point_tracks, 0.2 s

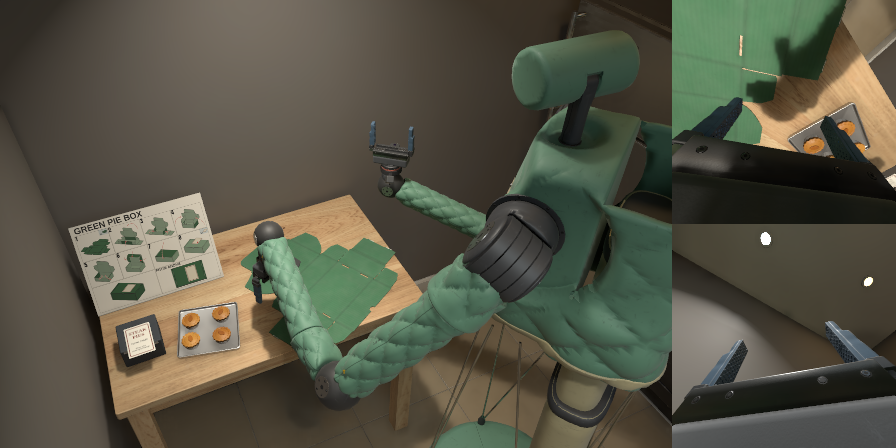R 172 -293 1811, -4 -78 -62, 93 19 -30, 110. L -198 200 1827, -2 79 61, -60 48 -64, 110. Base. Camera 1466, -3 -75 -66
0: (390.3, 160.9, 1.886)
1: (370.8, 124.9, 1.831)
2: (411.5, 130.8, 1.792)
10: (269.3, 258.0, 1.754)
11: (256.9, 299.0, 1.785)
12: (285.0, 276.1, 1.868)
base: (0.000, 0.000, 0.000)

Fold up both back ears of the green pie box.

0: (386.7, 168.5, 1.898)
1: (356.5, 140.2, 1.859)
2: (394.0, 137.1, 1.793)
10: (269.3, 258.2, 1.753)
11: (256.8, 299.2, 1.785)
12: (284.9, 276.3, 1.868)
